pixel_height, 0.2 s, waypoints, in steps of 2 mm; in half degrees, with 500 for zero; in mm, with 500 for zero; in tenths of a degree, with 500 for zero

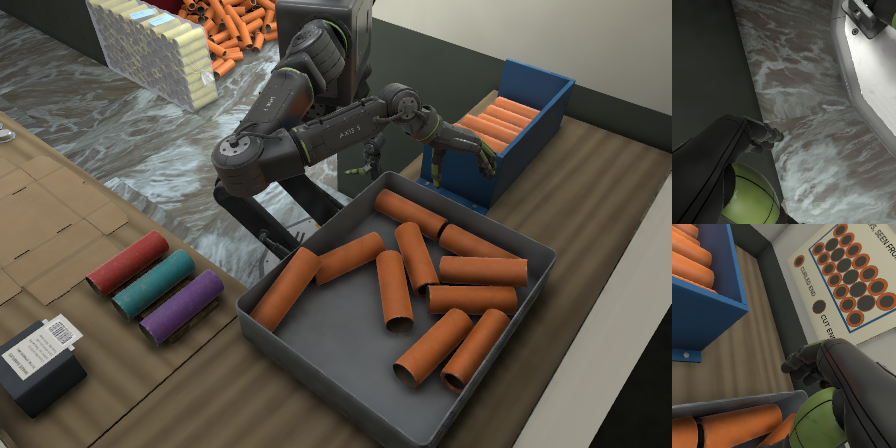R 244 683 807, 21 97 -15, 96 -17 22, 81, tips 15 -1 124, 21 95 126, 4 95 125, -12 95 121, -27 94 107. L 76 1330 1546, -63 72 30, -74 -67 7, 96, tips 15 12 123, 21 -106 124, 4 -106 125, -13 -107 122, -28 -104 102. Base. Camera 1685, -1 71 70, 100 1 0

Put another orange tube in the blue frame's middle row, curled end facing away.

R459179501499502498499t500500500i500500500m500500500r500500500l500502500 L358180177500500500500t500500500
